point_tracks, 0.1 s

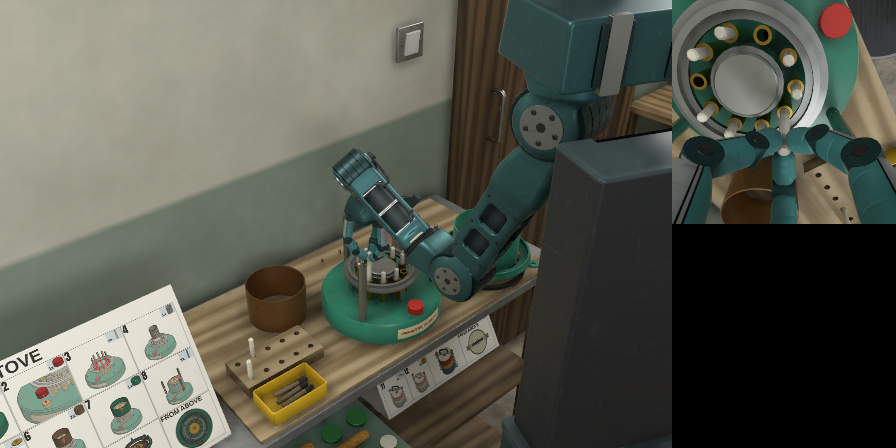R 70 60 1427, 3 83 55, -42 51 -75, 5, tips 0 -11 152, 9 5 151, -10 6 151. Base. Camera 1008, -3 -84 -54
0: (368.3, 202.7, 1.361)
1: (370.8, 248.6, 1.437)
2: (366.2, 255.1, 1.418)
3: (0.000, -0.011, 0.152)
4: (0.009, 0.005, 0.151)
5: (-0.010, 0.006, 0.151)
base: (0.000, 0.000, 0.000)

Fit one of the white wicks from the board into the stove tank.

0: (368.3, 210.4, 1.371)
1: (370.5, 256.3, 1.444)
2: (366.6, 261.5, 1.430)
3: (0.000, -0.004, 0.148)
4: (0.000, 0.000, 0.146)
5: (-0.001, 0.000, 0.146)
